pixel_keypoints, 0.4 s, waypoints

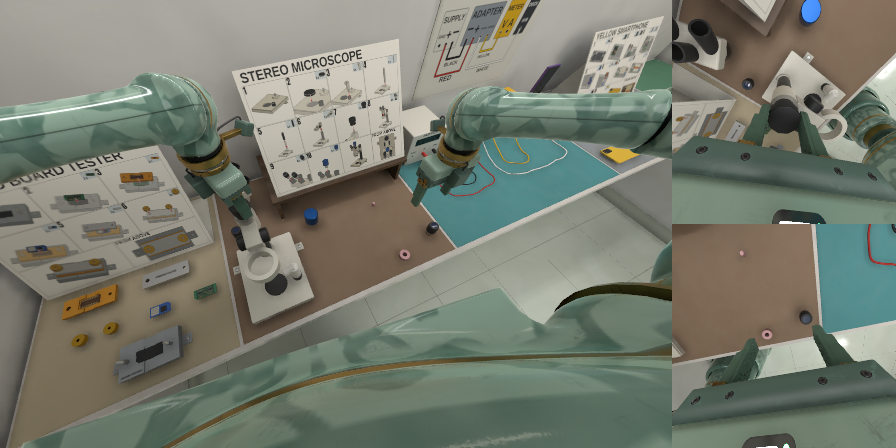R 231 -70 545, 0 52 85, 91 -35 21, 77. L -200 -36 463, 1 52 86, 71 60 -37, 39. Base. Camera 605, 0 -52 -85

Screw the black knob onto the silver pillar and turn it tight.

R615398501577465500609446501 L377409503400488499407459507 B500500500
